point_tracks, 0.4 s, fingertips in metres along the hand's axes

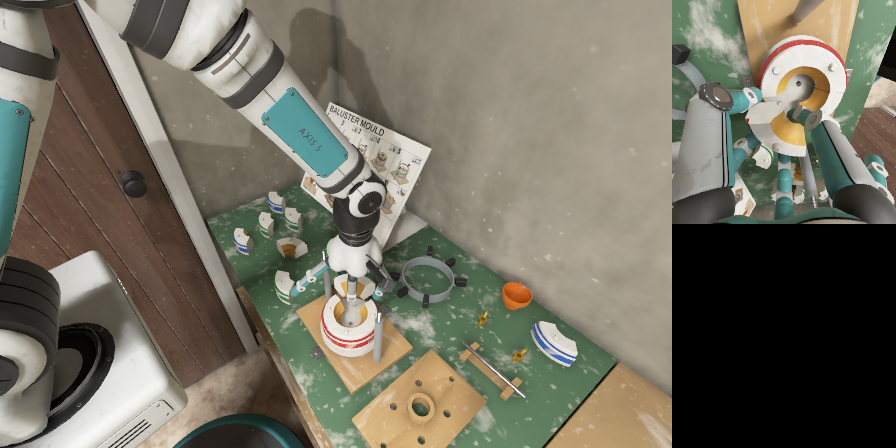R 34 127 667, 0 72 69, -92 -27 29, 120, tips 0 -53 147, 19 -6 150, 69 95 129, -19 28 146, -32 -11 146. Base. Camera 645, -6 -75 -66
0: (353.5, 245.4, 0.583)
1: (383.7, 295.5, 0.647)
2: (320.8, 273.4, 0.687)
3 thumb: (0.000, -0.053, 0.147)
4 index: (0.019, -0.006, 0.150)
5 middle: (0.069, 0.095, 0.129)
6 ring: (-0.019, 0.028, 0.146)
7 little: (-0.032, -0.011, 0.146)
base: (0.000, 0.000, 0.000)

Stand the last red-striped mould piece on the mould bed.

0: (353.1, 245.6, 0.584)
1: (383.5, 295.5, 0.647)
2: (320.5, 273.5, 0.688)
3 thumb: (0.000, -0.062, 0.147)
4 index: (0.011, -0.004, 0.147)
5 middle: (0.069, 0.095, 0.130)
6 ring: (-0.019, 0.026, 0.146)
7 little: (-0.031, -0.011, 0.146)
